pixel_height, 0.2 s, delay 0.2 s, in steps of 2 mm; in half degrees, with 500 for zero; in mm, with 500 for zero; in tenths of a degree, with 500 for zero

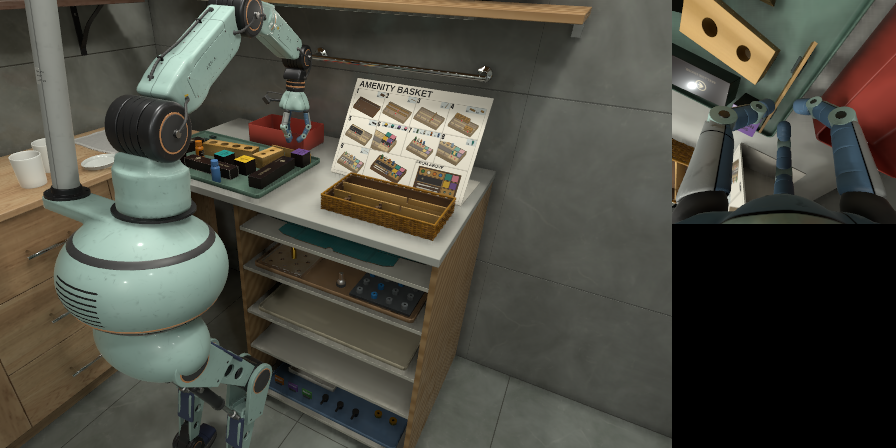R -130 487 1424, -6 99 -11, 50 13 86, 25, tips 0 -21 146, 18 10 147, -17 10 147. Base. Camera 1390, 1 50 87, 100 -2 0

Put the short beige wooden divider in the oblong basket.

R292148432500500500501t500500500i501500500m500500500
